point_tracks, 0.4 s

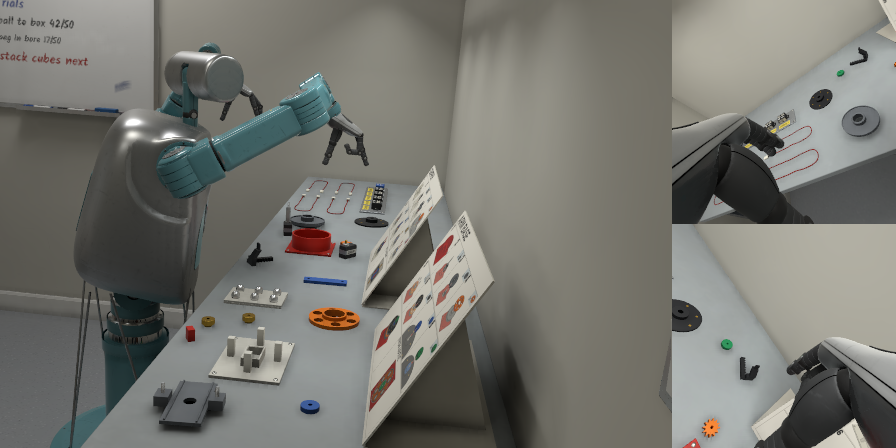R 29 -175 1867, -7 97 24, 97 1 25, 72, tips 15 -12 123, 16 106 124, 6 44 74. L -311 -347 2186, -7 97 24, -97 -1 -24, 96, tips 15 12 123, 21 -106 124, 4 -106 125. Base. Camera 533, 7 -97 -24
0: (348.5, 117.3, 1.838)
1: (329.4, 160.0, 1.855)
2: (361.1, 160.9, 1.878)
3: (0.015, -0.012, 0.123)
4: (0.016, 0.106, 0.124)
5: (0.006, 0.044, 0.074)
10: (241.1, 79.5, 2.157)
11: (222.0, 116.1, 2.172)
12: (257.6, 117.7, 2.201)
13: (0.015, 0.012, 0.123)
14: (0.021, -0.106, 0.124)
15: (0.004, -0.106, 0.125)
base: (0.000, 0.000, 0.000)

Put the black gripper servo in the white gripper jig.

0: (349.2, 120.9, 1.834)
1: (331.2, 164.0, 1.847)
2: (360.6, 164.2, 1.880)
3: (0.015, -0.008, 0.124)
4: (0.016, 0.102, 0.125)
5: (0.006, 0.044, 0.075)
10: (241.2, 79.6, 2.157)
11: (222.0, 116.2, 2.172)
12: (257.6, 117.8, 2.201)
